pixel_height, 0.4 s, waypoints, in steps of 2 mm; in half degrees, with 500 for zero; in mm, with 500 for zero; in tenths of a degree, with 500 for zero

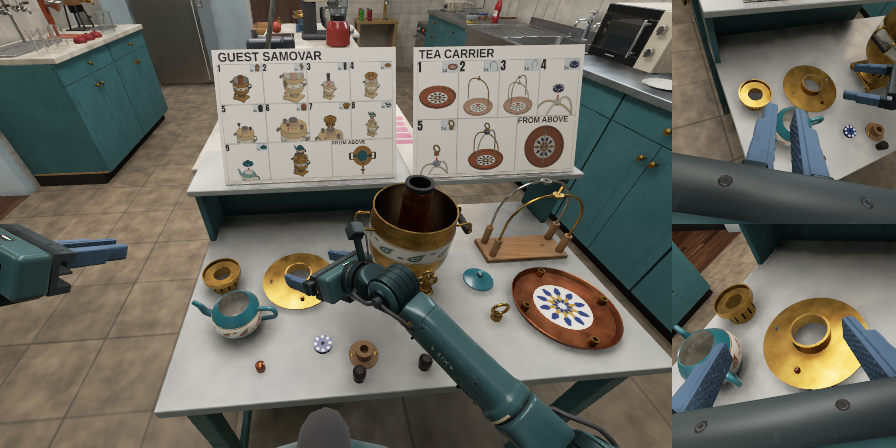R -46 470 422, -64 46 62, 73 11 67, 102. L -306 297 299, 36 58 73, 90 0 -44, 14. Base. Camera 1345, 0 64 76, 100 0 0

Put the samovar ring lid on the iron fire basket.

R306271402504495487500 L109248524 B500500500
